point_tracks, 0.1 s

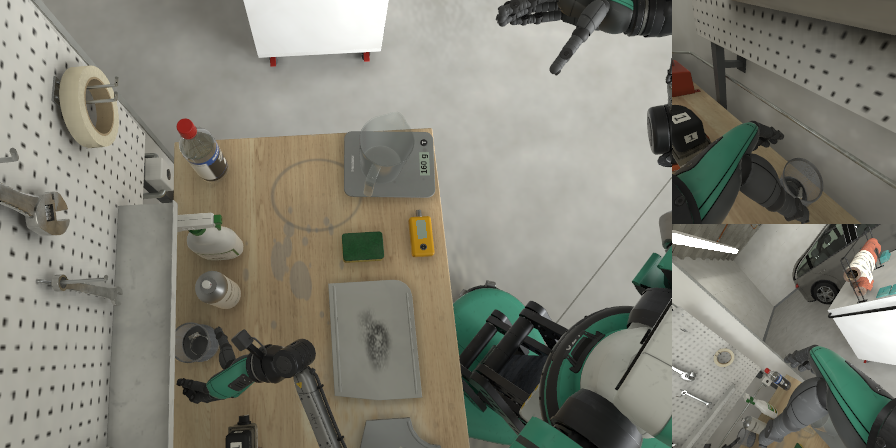R 284 -271 718, -81 58 11, -53 -80 29, 96, tips 15 -12 123, 21 106 124, 4 106 125, -13 107 122, -28 104 102. L -262 262 962, -65 -24 72, 53 -82 21, 96, tips 15 12 123, 21 -105 125, 4 -106 126, -12 -107 121, -28 -103 103. Camera 2047, 0 -24 -97
0: (602.0, -14.9, 0.705)
1: (556.4, 65.2, 0.702)
2: (505.2, 10.3, 0.735)
3: (0.015, -0.012, 0.123)
4: (0.021, 0.106, 0.124)
5: (0.004, 0.106, 0.125)
6: (-0.013, 0.107, 0.122)
7: (-0.028, 0.104, 0.102)
10: (231.5, 387.0, 0.876)
11: (217.9, 331.6, 0.974)
12: (182.8, 383.7, 0.950)
13: (0.015, 0.012, 0.123)
14: (0.021, -0.105, 0.125)
15: (0.004, -0.106, 0.126)
16: (-0.012, -0.107, 0.121)
17: (-0.028, -0.103, 0.103)

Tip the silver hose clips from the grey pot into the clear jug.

0: (601.9, -14.9, 0.705)
1: (556.4, 65.2, 0.702)
2: (505.2, 10.2, 0.735)
10: (230.8, 387.8, 0.880)
11: (217.2, 332.6, 0.978)
12: (182.5, 384.7, 0.954)
13: (0.015, 0.011, 0.123)
14: (0.021, -0.105, 0.124)
16: (-0.012, -0.106, 0.121)
17: (-0.028, -0.103, 0.102)
